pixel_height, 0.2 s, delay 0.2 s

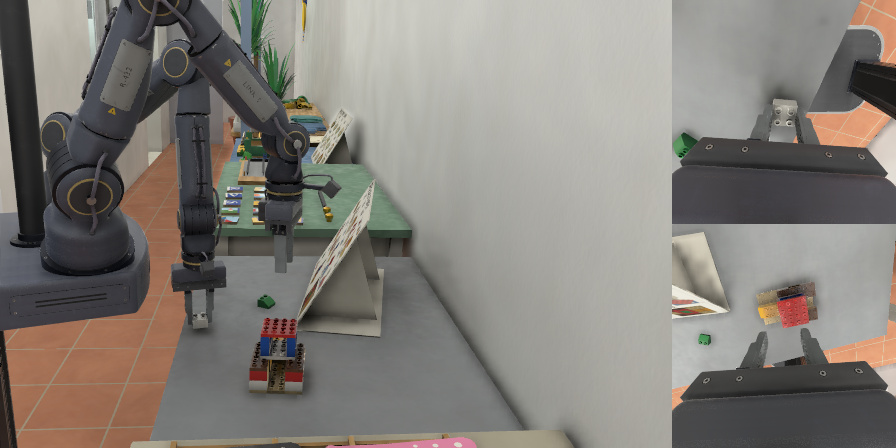R -78 394 1067, 1 100 0, -12 0 -99, 46. L -271 591 1227, 0 100 0, -95 0 -33, 30. Base. Camera 619, 1 29 96, 100 -4 0

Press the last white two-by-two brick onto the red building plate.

R293217289500514501500 L214307069500500500470 B500500500
